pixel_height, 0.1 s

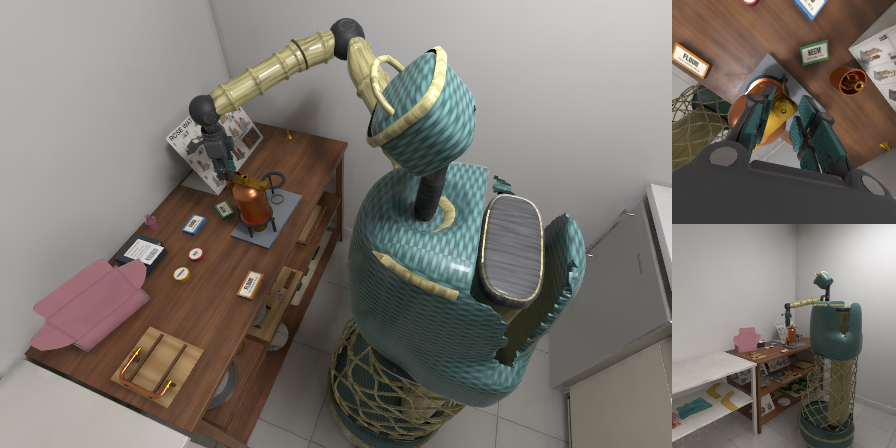R -381 803 875, 1 100 0, -8 0 100, 32. Base. Camera 1091, -1 78 62, 100 1 0

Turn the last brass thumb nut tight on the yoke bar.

R226170288500499500500 B500500500
